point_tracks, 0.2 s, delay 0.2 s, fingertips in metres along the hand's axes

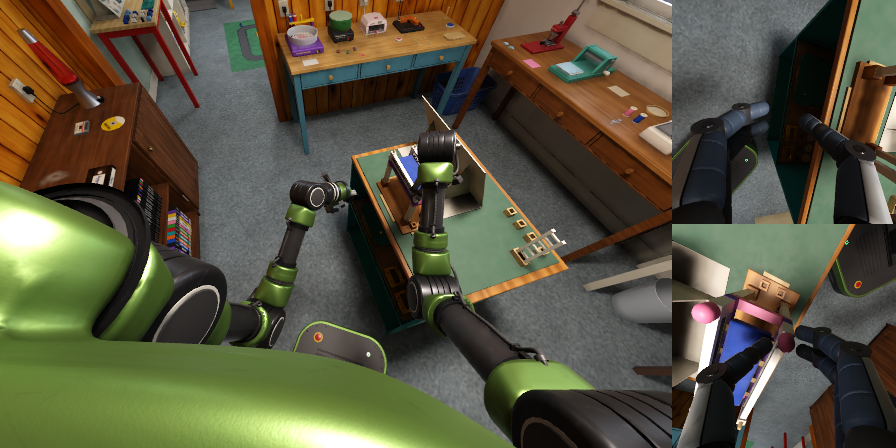R 274 -107 755, -1 50 87, -67 64 -37, 25, tips 0 -21 145, 12 20 146, -12 20 146. L 19 -73 838, 14 15 98, 89 -44 -5, 34, tips 0 26 146, 12 -25 146, -12 -25 146. Base. Camera 835, 0 -49 -87
0: (434.3, 162.7, 0.651)
1: (423.9, 185.5, 0.763)
2: (416.5, 193.7, 0.747)
3 thumb: (0.000, -0.021, 0.145)
4 index: (0.012, 0.020, 0.146)
5 middle: (-0.012, 0.020, 0.146)
10: (336.0, 193.0, 0.721)
11: (347.2, 199.0, 0.837)
12: (333.7, 205.8, 0.840)
13 thumb: (0.000, 0.026, 0.146)
14 index: (0.012, -0.025, 0.146)
15 middle: (-0.012, -0.025, 0.146)
base: (0.000, 0.000, 0.000)

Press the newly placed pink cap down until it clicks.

0: (453.2, 154.6, 0.610)
1: (439.8, 179.7, 0.723)
2: (431.1, 188.6, 0.705)
3 thumb: (0.000, -0.023, 0.145)
4 index: (0.012, 0.022, 0.146)
5 middle: (-0.012, 0.022, 0.146)
10: (336.0, 193.0, 0.721)
11: (347.1, 199.0, 0.837)
12: (333.7, 205.8, 0.839)
14 index: (0.012, -0.024, 0.146)
